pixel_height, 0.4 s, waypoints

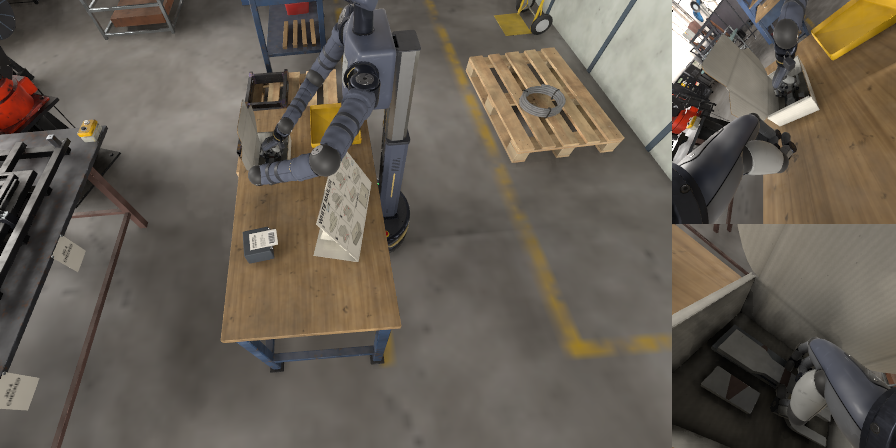R -396 1271 1188, 0 100 0, -100 0 -3, 11, tips 18 29 107, 18 64 108, 6 45 62, -10 43 56, -22 42 51. L -345 1114 884, 0 100 0, 29 0 -96, 0, tips 34 -65 101, 20 -42 63, 5 -41 64, -10 -37 59, -22 -38 54. Base. Camera 1280, -5 85 52, 100 6 0

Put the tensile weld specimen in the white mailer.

R271157010500499500506t500495500i500505500m500500500r500500500l500500500 L268185167501501500500t500500500i500500500m500500500r500500500l500501501
